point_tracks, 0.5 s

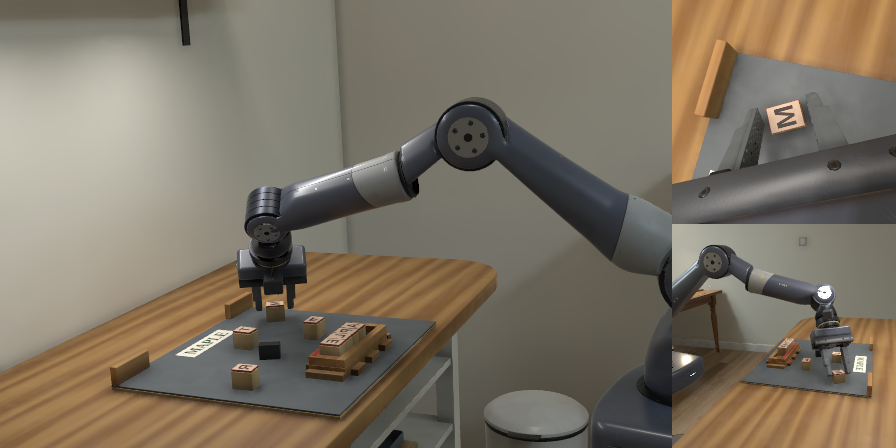R -106 133 1590, -1 66 75, 100 -7 7, 43. Camera 485, -5 -98 -20
0: (270.4, 256.3, 1.500)
1: (255.3, 301.7, 1.588)
2: (291.7, 299.1, 1.592)

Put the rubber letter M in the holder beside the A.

0: (270.4, 257.2, 1.501)
1: (262.0, 302.0, 1.590)
2: (285.0, 300.4, 1.592)
